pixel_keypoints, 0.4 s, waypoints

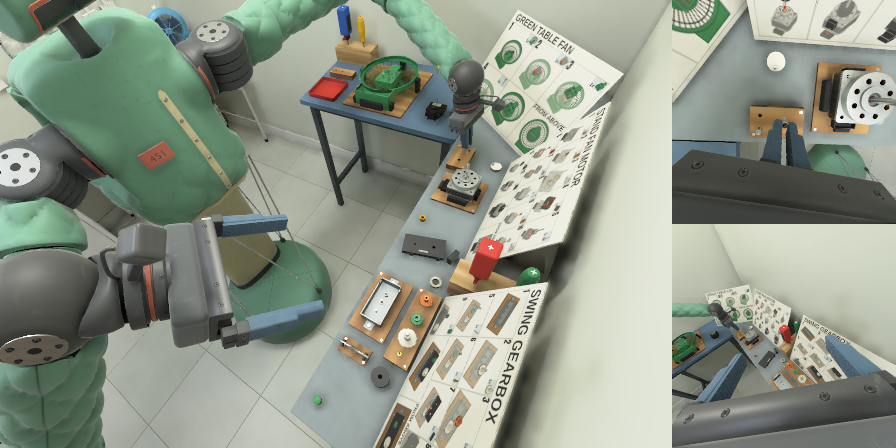R -49 43 350, 88 -10 46, 38 72 -58, 110. L 402 -249 982, 30 63 71, -67 67 -31, 8. Camera 824, -18 -55 -81

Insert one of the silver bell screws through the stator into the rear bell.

R333586501439492500475634500 L626333458622390463627386457
